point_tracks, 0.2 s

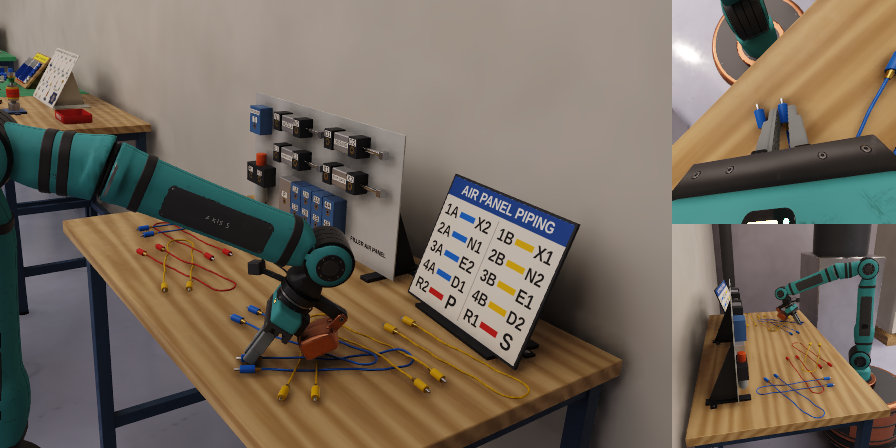R -146 226 1170, -59 77 24, -4 -33 94, 13. Base. Camera 617, 5 -95 -32
0: (290.5, 301.2, 1.141)
1: (250.5, 357.0, 1.154)
2: (252.0, 347.5, 1.185)
base: (0.000, 0.000, 0.000)

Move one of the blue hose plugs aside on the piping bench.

0: (297.1, 291.8, 1.142)
1: (258.9, 350.8, 1.146)
2: (256.9, 342.1, 1.174)
